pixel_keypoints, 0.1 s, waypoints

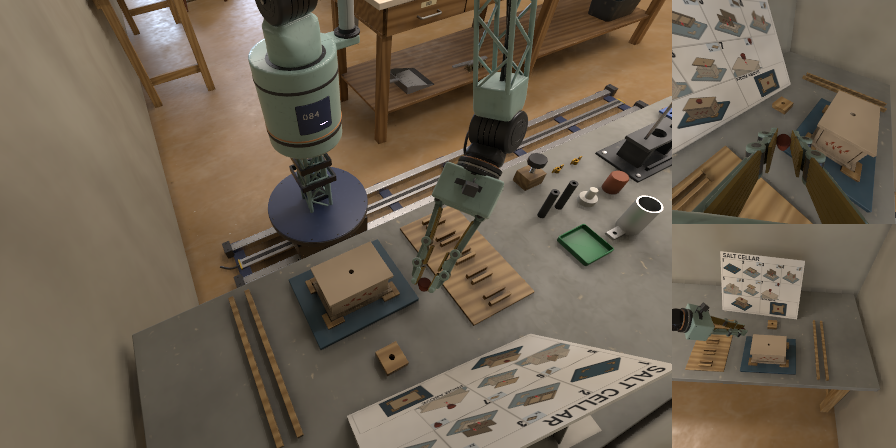R 197 116 774, -38 91 15, -82 -41 39, 26. Camera 1575, -7 -61 -79

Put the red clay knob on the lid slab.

R613499487597581491582569486
